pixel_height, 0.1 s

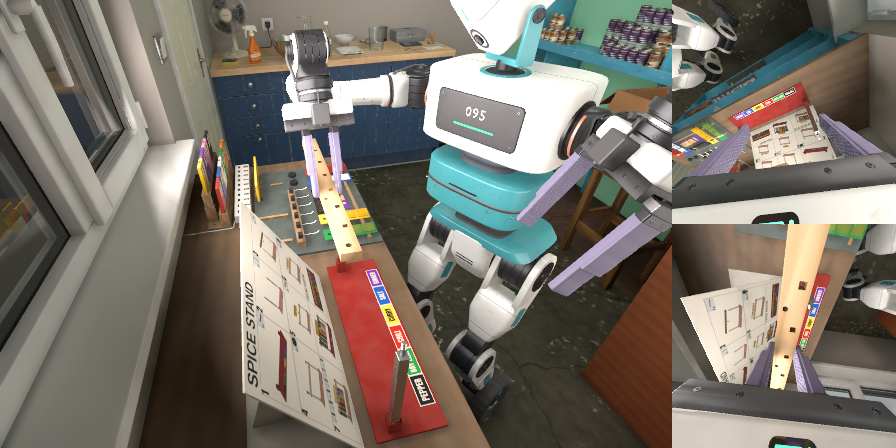R -29 367 604, 9 91 -40, 98 0 21, 34. L 270 321 364, -42 91 5, -13 -1 -99, 128. Base. Camera 664, -2 60 80, 100 3 0

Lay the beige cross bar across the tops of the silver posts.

R340200308499500500468 L544245345500500500500 B500500500
